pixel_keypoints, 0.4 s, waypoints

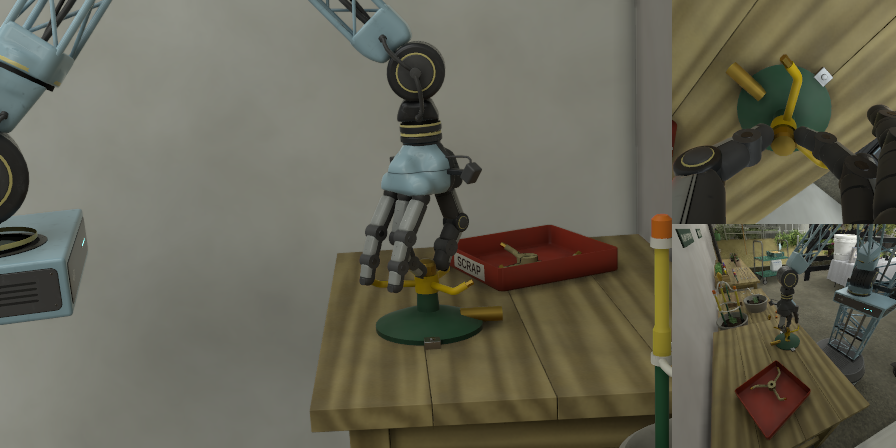R 138 54 1367, 9 97 22, -78 20 -59, 20, tips 0 -23 175, 30 96 176, 0 20 178, -30 96 176. Camera 466, -8 -97 -22

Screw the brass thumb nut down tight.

R584429504596543503580550506t500498499i500500500m500500500r500500500
